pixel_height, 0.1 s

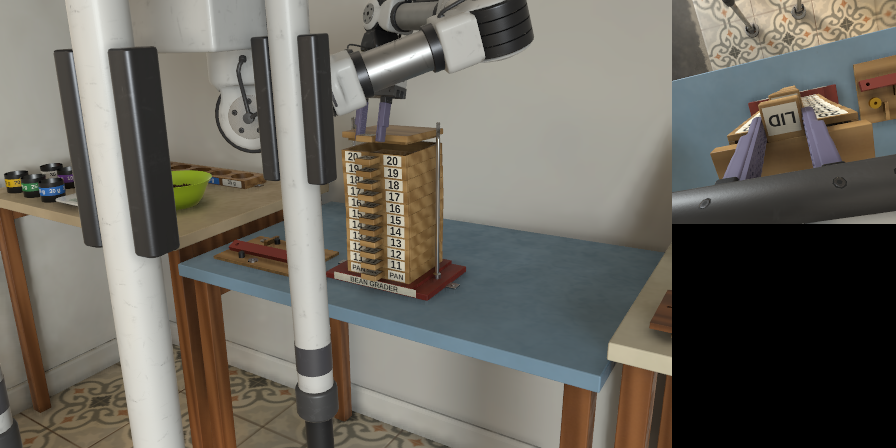R 58 215 1240, -15 97 -21, -82 0 58, 35. Base. Camera 535, -1 30 95, 100 4 0

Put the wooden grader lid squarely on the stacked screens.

R370136317503500497465 B500500500
